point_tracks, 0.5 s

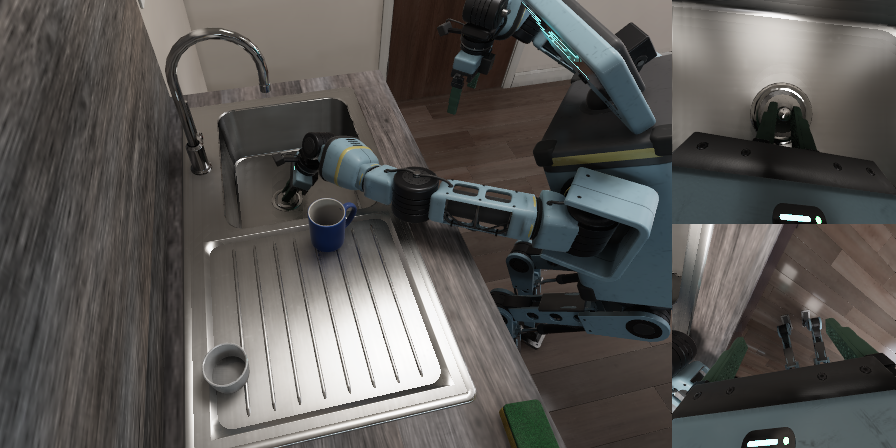R 302 -307 1059, 1 62 79, 54 -66 52, 110. L -142 -85 1281, -49 56 68, -4 -78 62, 19. Camera 1714, 0 -62 -78
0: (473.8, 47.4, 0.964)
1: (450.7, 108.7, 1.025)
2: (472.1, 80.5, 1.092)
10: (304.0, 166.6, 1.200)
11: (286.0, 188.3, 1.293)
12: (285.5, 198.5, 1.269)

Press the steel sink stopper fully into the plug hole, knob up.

0: (474.2, 47.3, 0.964)
1: (451.0, 108.6, 1.025)
2: (472.4, 80.5, 1.092)
10: (304.2, 166.1, 1.198)
11: (286.4, 184.6, 1.300)
12: (285.7, 201.5, 1.259)
